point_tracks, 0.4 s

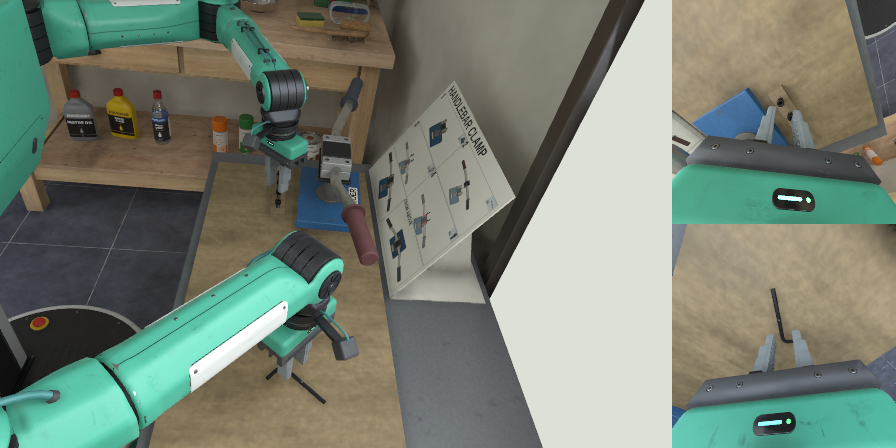R -65 210 732, -13 75 65, -62 44 -64, 25. L -122 -87 1009, -12 74 66, -76 -50 42, 25. Base. Camera 699, 13 -75 -65
0: (298.7, 311.3, 0.655)
1: (301.8, 352.4, 0.747)
2: (281.5, 371.0, 0.718)
10: (278.7, 131.8, 0.930)
11: (268.9, 176.6, 1.019)
12: (284.0, 186.4, 1.000)
base: (0.000, 0.000, 0.000)

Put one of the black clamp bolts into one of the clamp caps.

0: (298.6, 311.3, 0.655)
1: (301.7, 352.4, 0.747)
2: (281.4, 371.0, 0.718)
10: (278.8, 132.5, 0.931)
11: (269.0, 177.2, 1.020)
12: (284.1, 187.0, 1.002)
